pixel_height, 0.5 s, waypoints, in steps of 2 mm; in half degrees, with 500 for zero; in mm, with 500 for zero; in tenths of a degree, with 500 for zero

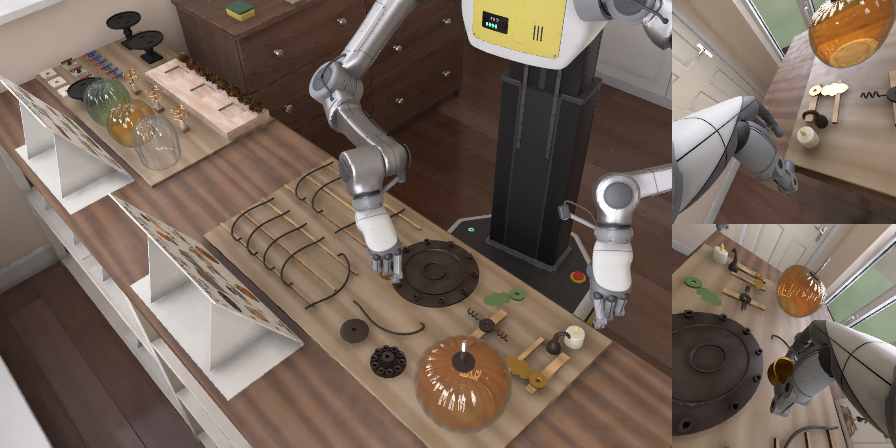R 5 1045 944, -1 100 -1, 27 0 -96, 23, tips 15 23 122, 17 76 123, 7 48 68, -11 45 61. L 393 1044 803, 0 100 0, 15 0 99, 26, tips 15 -21 122, 17 -80 123, 7 -47 80, -11 -44 71. Base. Camera 1903, -7 69 72, 99 10 0

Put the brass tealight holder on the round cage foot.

R430260419501454499485t501512497i502488496m500500500r500502499 L594310430500500500499t500500500i500500500m500500500r500500500 B500500500
